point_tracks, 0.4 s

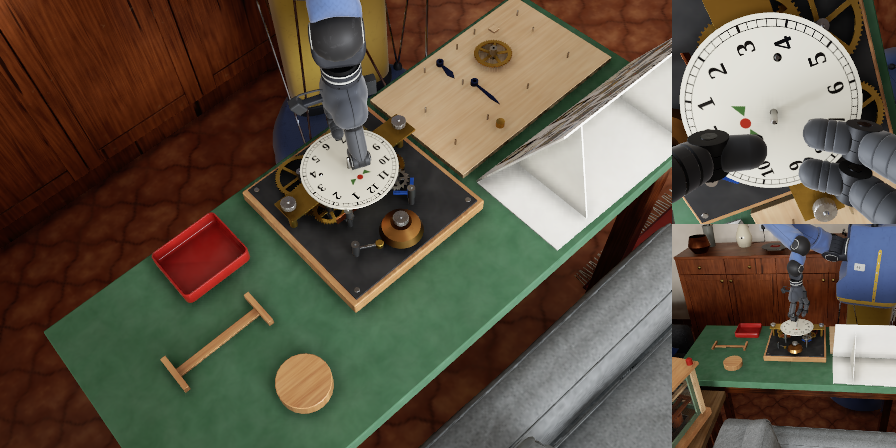R 24 -133 1230, 9 48 87, -27 -83 48, 22, tips 0 -23 159, 15 22 160, -15 22 160. Camera 1929, -10 -53 -84
0: (343.8, 98.1, 1.125)
1: (352.9, 153.2, 1.219)
2: (345.9, 133.4, 1.240)
3: (0.000, -0.023, 0.159)
4: (0.015, 0.022, 0.160)
5: (-0.015, 0.022, 0.160)

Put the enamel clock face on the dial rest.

0: (340.5, 107.1, 1.129)
1: (349.6, 161.7, 1.223)
2: (341.7, 142.2, 1.243)
4: (0.015, 0.021, 0.160)
5: (-0.015, 0.021, 0.160)
